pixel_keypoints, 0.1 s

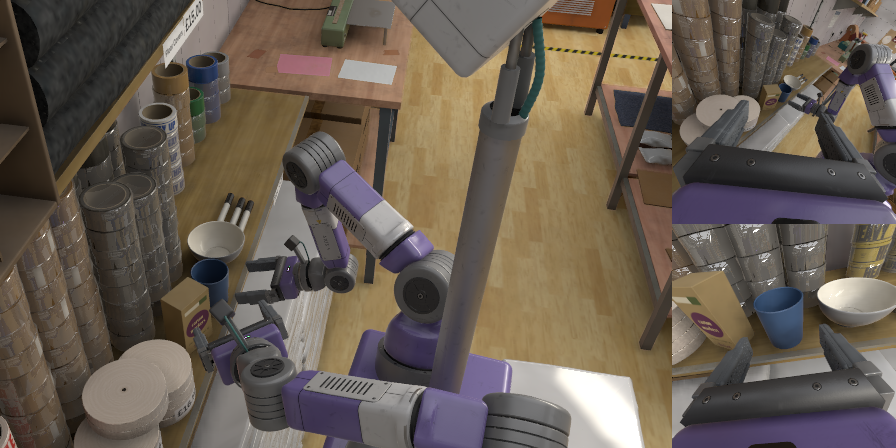R -201 131 1644, -96 11 26, 13 -63 77, 94. L -155 151 1090, -34 -25 90, 90 -37 24, 94. Camera 1224, 4 -77 -63

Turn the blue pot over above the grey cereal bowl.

R454578501399612501410561501 L416698500
